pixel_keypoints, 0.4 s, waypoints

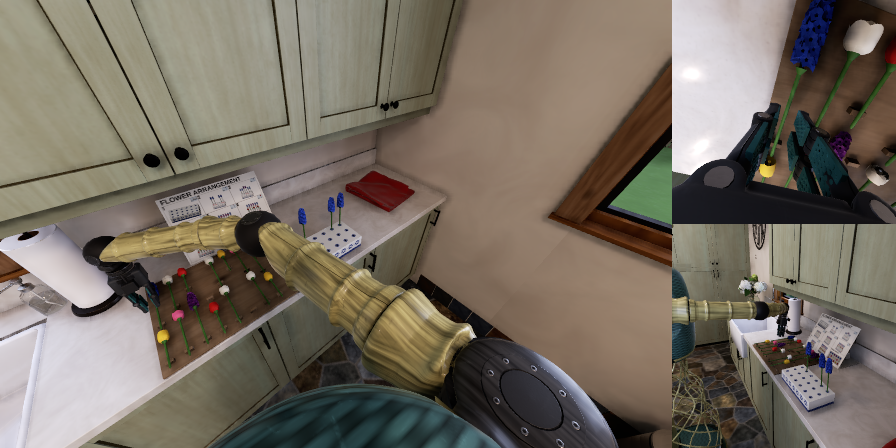R -641 268 770, 8 83 56, 77 -41 49, 22. Base. Camera 770, 0 -77 -64

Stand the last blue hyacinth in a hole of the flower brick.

R300591533312631528328617533 B500500500
